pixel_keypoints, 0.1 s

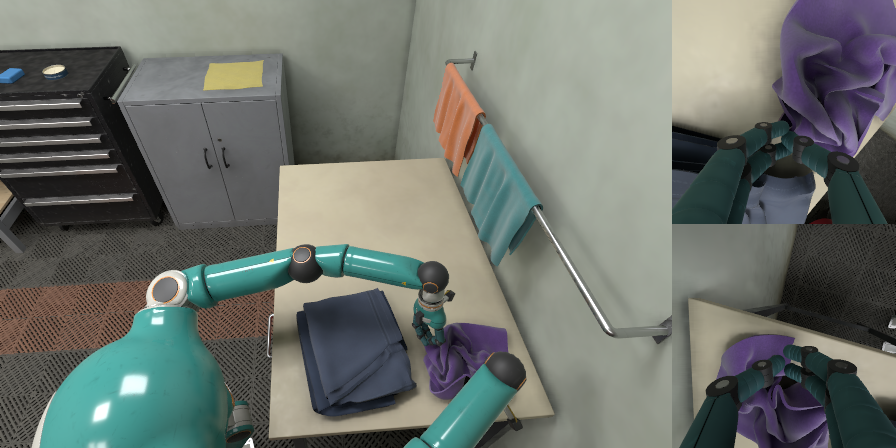R 355 419 891, 17 61 78, -92 39 -11, 0, tips 0 -7 143, 12 7 146, -12 7 146. L 243 303 997, 11 78 62, 56 47 -69, 0, tips 0 6 144, 12 -3 146, -12 3 144. Base. Camera 1802, 0 -67 -74

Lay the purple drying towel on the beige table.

R657744502658758501639767504t500483501i500516501m500517501 L592626500t500481489i500516492m500511494 B500500500
